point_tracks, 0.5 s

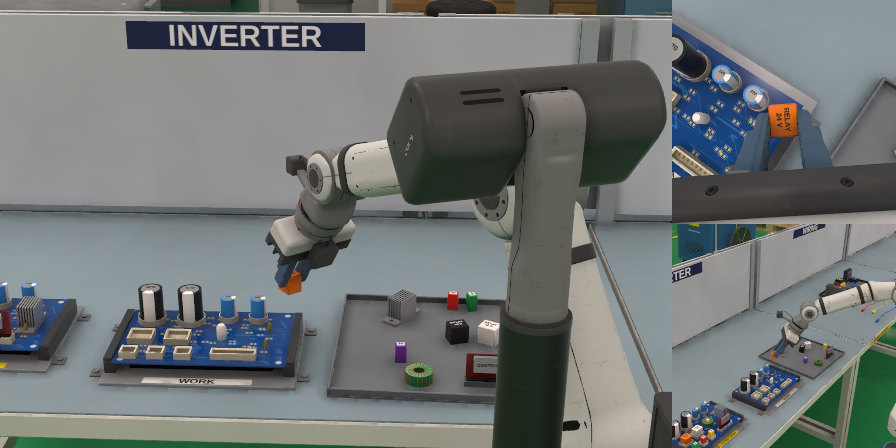R -63 73 1579, -31 61 73, 82 -22 52, 23. Camera 1578, 0 -92 -38
0: (315.4, 222.7, 1.491)
1: (278.3, 277.3, 1.568)
2: (303.4, 270.1, 1.590)

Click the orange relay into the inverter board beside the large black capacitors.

0: (265.1, 216.9, 1.488)
1: (225.2, 276.1, 1.552)
2: (234.0, 270.9, 1.567)
